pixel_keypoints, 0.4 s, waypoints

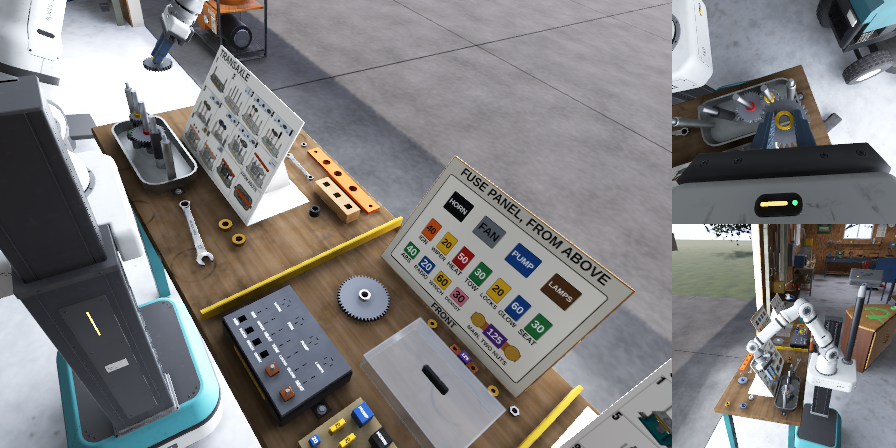R -477 -448 1098, -63 67 38, -38 -70 60, 25. Base. Camera 774, 13 -69 -71

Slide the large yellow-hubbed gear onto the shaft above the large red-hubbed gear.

R324221449305287450303282435 B500500500
